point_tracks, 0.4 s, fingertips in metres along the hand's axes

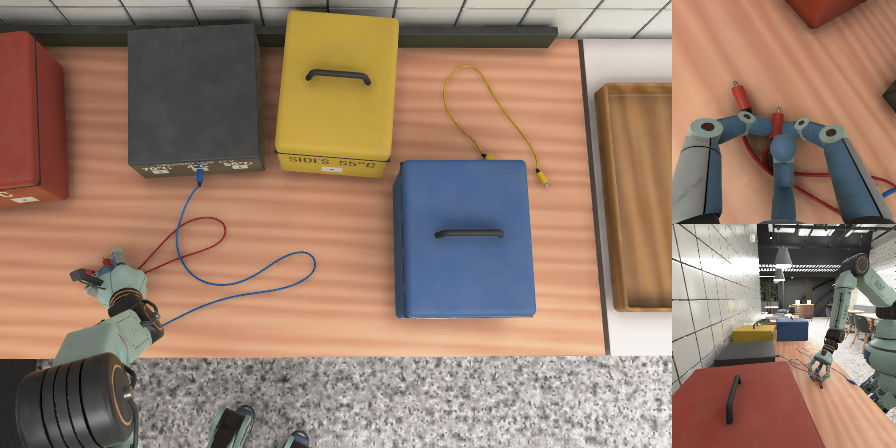R -455 81 1184, -44 -41 80, 84 -51 20, 16, tips 0 -23 134, 4 2 140, 18 -11 95. Base. Camera 1192, 2 -18 -98
0: (122.7, 291.6, 1.088)
1: (106.2, 267.0, 1.180)
2: (122.2, 257.8, 1.187)
3 thumb: (0.000, -0.023, 0.134)
4 index: (0.004, 0.002, 0.140)
5 middle: (0.018, -0.011, 0.095)
base: (0.000, 0.000, 0.000)

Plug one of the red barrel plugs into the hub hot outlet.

0: (123.3, 292.2, 1.090)
1: (108.0, 267.2, 1.183)
2: (121.9, 259.3, 1.190)
3 thumb: (0.000, -0.013, 0.132)
4 index: (-0.007, 0.000, 0.133)
5 middle: (0.018, -0.011, 0.096)
